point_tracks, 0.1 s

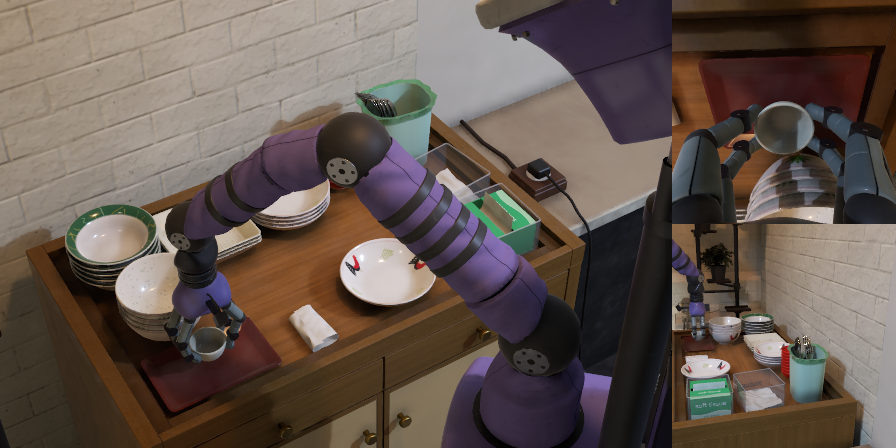R -209 193 1829, 3 75 66, -86 36 -37, 43, tips 19 -29 147, 18 29 146, -18 29 146, -18 -29 146. Camera 2065, -2 -75 -66
0: (199.2, 288.6, 1.750)
1: (224.0, 333.6, 1.841)
2: (189.5, 348.7, 1.817)
3: (0.019, -0.029, 0.147)
4: (0.018, 0.029, 0.146)
5: (-0.018, 0.029, 0.146)
6: (-0.018, -0.029, 0.146)

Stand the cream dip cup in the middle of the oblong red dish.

0: (200.0, 298.8, 1.763)
1: (223.4, 343.4, 1.853)
2: (191.0, 357.6, 1.831)
3: (0.019, -0.028, 0.146)
4: (0.018, 0.027, 0.146)
5: (-0.018, 0.027, 0.146)
6: (-0.018, -0.027, 0.146)
